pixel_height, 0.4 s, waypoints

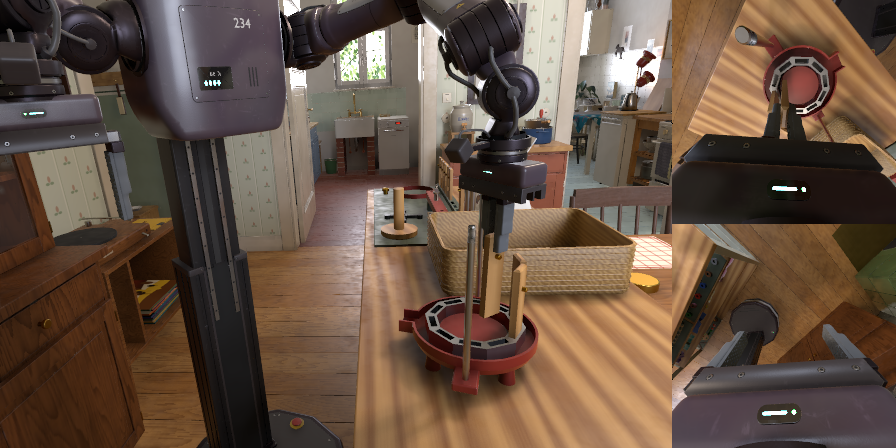R -287 111 401, 0 100 0, -75 0 -66, 110. L 219 226 565, -1 100 1, -47 -1 88, 9. Base. Camera 447, -2 31 95, 100 6 0

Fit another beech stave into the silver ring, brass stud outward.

R060220337 L504262195499526499491 B500500500
